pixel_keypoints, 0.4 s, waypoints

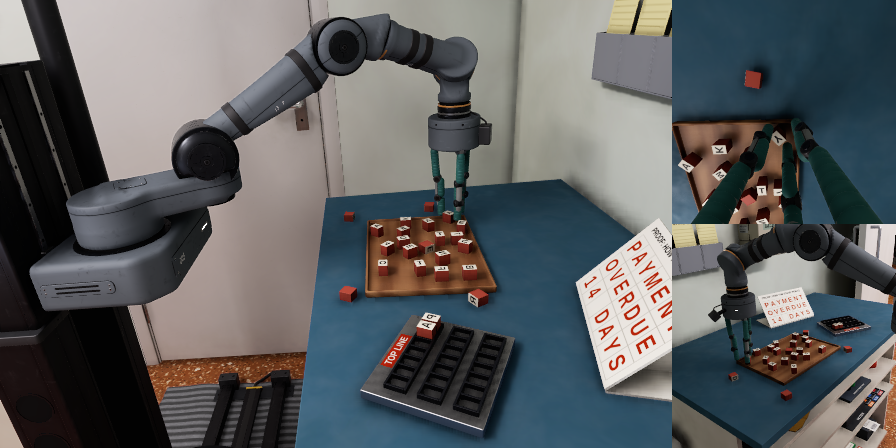R 249 -31 1007, 9 91 40, 79 -31 53, 34. Base. Camera 424, -9 -91 -39

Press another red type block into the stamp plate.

R616396501612479510618475492 B500500500
